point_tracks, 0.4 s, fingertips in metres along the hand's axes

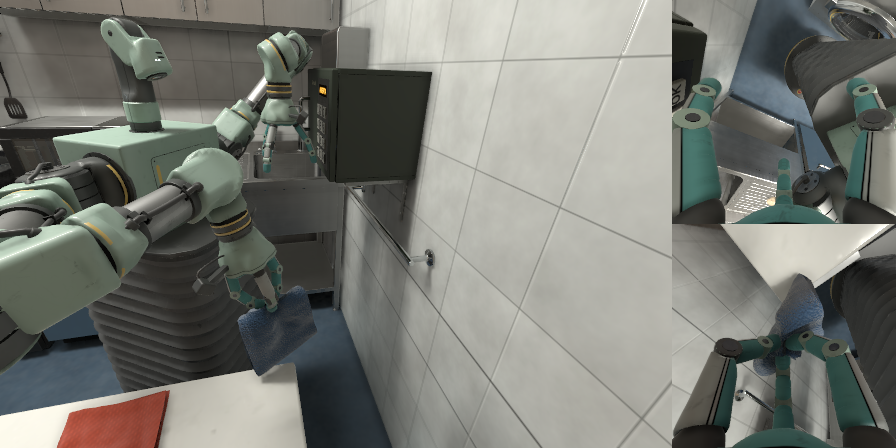R -121 141 543, 24 86 45, -55 -26 79, 5, tips 0 -11 143, 9 5 143, -9 4 142. L -141 -171 794, -4 89 45, -29 42 -86, 142, tips 0 82 147, 71 -41 147, -71 -41 147. Camera 1373, 3 -89 -45
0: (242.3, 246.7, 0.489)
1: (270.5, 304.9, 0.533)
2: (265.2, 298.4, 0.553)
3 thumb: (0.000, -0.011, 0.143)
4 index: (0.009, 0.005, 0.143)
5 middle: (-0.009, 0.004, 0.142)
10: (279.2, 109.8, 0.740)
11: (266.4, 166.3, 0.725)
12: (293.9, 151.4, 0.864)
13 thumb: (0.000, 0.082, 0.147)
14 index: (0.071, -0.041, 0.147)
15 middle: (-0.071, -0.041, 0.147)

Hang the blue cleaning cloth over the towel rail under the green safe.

0: (266.1, 213.1, 0.527)
1: (303.5, 261.3, 0.579)
2: (296.4, 259.7, 0.595)
3 thumb: (0.000, 0.003, 0.135)
4 index: (-0.010, -0.005, 0.129)
5 middle: (0.010, -0.006, 0.129)
10: (279.2, 109.7, 0.740)
11: (266.4, 166.1, 0.725)
12: (294.0, 151.3, 0.864)
